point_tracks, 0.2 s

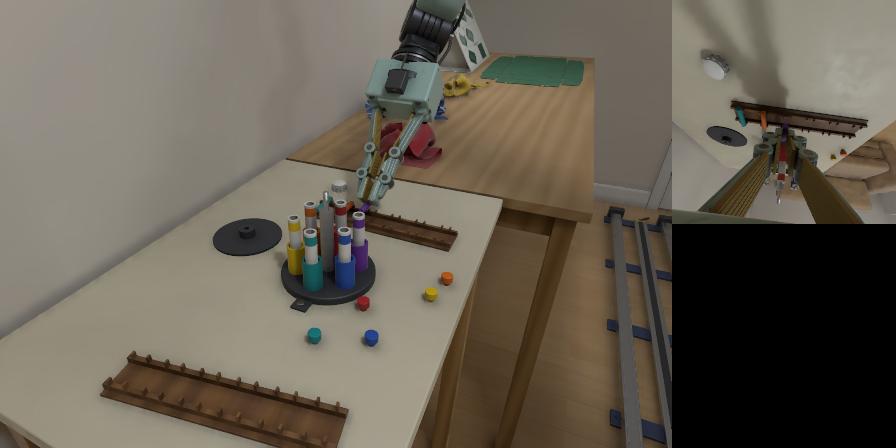R 63 -60 787, -33 93 -16, 88 24 -41, 9. Camera 407, -2 -86 -50
0: (390.9, 129.1, 0.806)
1: (362.9, 187.9, 0.793)
2: (377.8, 191.3, 0.781)

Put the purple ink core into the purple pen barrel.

0: (388.0, 118.9, 0.778)
1: (364.8, 183.0, 0.775)
2: (375.3, 185.1, 0.767)
